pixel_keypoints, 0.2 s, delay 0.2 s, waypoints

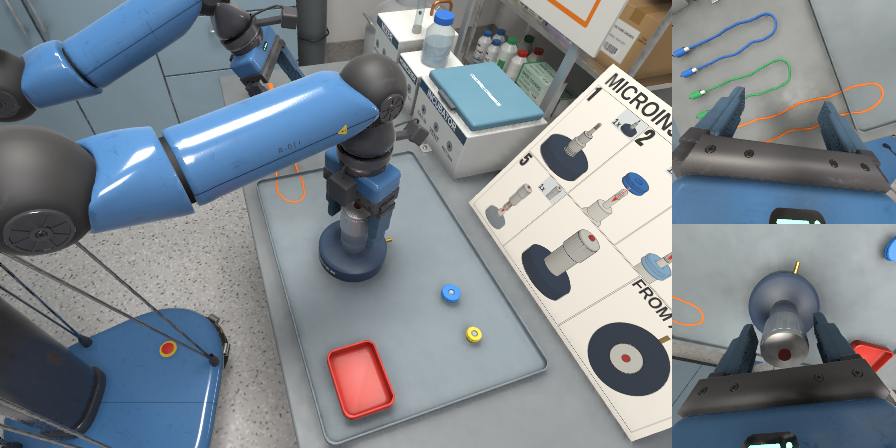R 30 -5 605, -4 62 78, 70 58 -42, 72. L -90 -242 756, 46 47 76, -22 88 -41, 94. Camera 564, 4 -62 -79

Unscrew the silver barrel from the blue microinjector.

R527407499506480486531509515 L413231500
